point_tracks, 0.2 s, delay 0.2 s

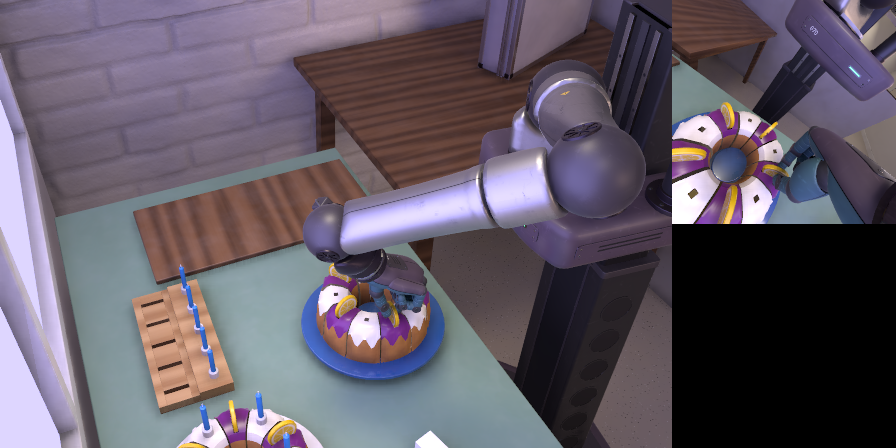R 91 134 1123, -1 76 64, 93 -23 29, 0, tips 15 36 125, 16 56 126, 7 43 71, -10 41 64, -22 39 57. Base. Camera 945, 0 -76 -65
0: (397.2, 251.4, 1.045)
1: (386.5, 308.7, 1.120)
2: (397.8, 305.3, 1.126)
3: (0.015, 0.036, 0.125)
4: (0.016, 0.056, 0.126)
5: (0.007, 0.043, 0.071)
6: (-0.010, 0.041, 0.064)
7: (-0.022, 0.039, 0.057)
base: (0.000, 0.000, 0.000)

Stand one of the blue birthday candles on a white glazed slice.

0: (397.3, 251.1, 1.045)
1: (383.8, 309.3, 1.118)
2: (400.7, 304.3, 1.127)
3: (0.015, 0.029, 0.125)
4: (0.015, 0.064, 0.126)
5: (0.007, 0.043, 0.073)
6: (-0.010, 0.041, 0.065)
7: (-0.022, 0.039, 0.059)
